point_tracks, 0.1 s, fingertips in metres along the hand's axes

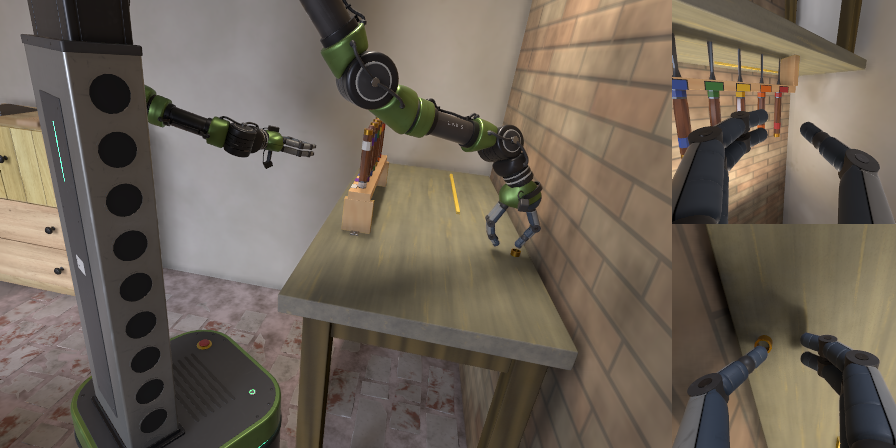R 414 38 970, -8 91 40, -97 -16 16, 36, tips 0 -27 145, 12 26 147, -12 26 147. L -89 -238 1244, 89 9 46, -38 -43 82, 35, tips 0 27 146, 12 -26 146, -12 -25 147. Base. Camera 1181, 8 -92 -39
0: (519.7, 191.7, 0.922)
1: (518.7, 240.7, 0.965)
2: (494.4, 236.8, 0.974)
3 thumb: (0.000, -0.027, 0.145)
4 index: (0.012, 0.026, 0.147)
5 middle: (-0.012, 0.026, 0.147)
10: (269.1, 139.2, 1.189)
11: (303.5, 143.8, 1.266)
12: (309.3, 148.7, 1.221)
13 thumb: (0.000, 0.027, 0.146)
14 index: (0.012, -0.026, 0.146)
15 middle: (-0.012, -0.025, 0.147)
base: (0.000, 0.000, 0.000)

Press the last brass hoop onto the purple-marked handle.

0: (518.0, 198.0, 0.929)
1: (517.1, 246.4, 0.971)
2: (493.0, 242.5, 0.981)
10: (269.2, 139.3, 1.189)
11: (303.6, 143.8, 1.266)
12: (309.4, 148.8, 1.221)
14 index: (0.012, -0.025, 0.147)
15 middle: (-0.012, -0.025, 0.146)
